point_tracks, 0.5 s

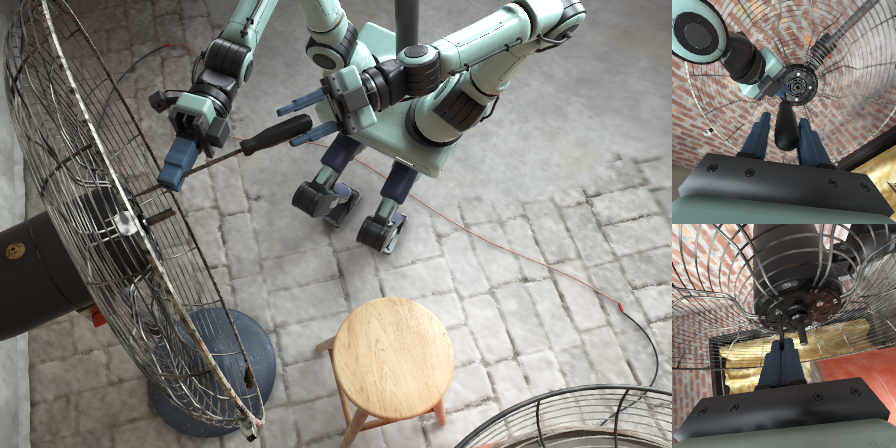R -242 -65 809, -30 87 -38, 1 41 91, 5. L -67 -150 842, -89 42 -17, 38 90 22, 38. Camera 1775, 1 -42 -91
0: (202.3, 113.4, 0.855)
1: (167.4, 174.3, 0.798)
2: (172.3, 182.6, 0.820)
10: (360.2, 94.7, 0.862)
11: (298.4, 142.6, 0.848)
12: (283.1, 106.9, 0.835)

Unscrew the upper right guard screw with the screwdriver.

0: (201.4, 113.7, 0.855)
1: (167.2, 175.7, 0.800)
2: (171.1, 182.3, 0.818)
10: (360.3, 96.3, 0.864)
11: (296.2, 129.8, 0.817)
12: (285.8, 121.8, 0.868)
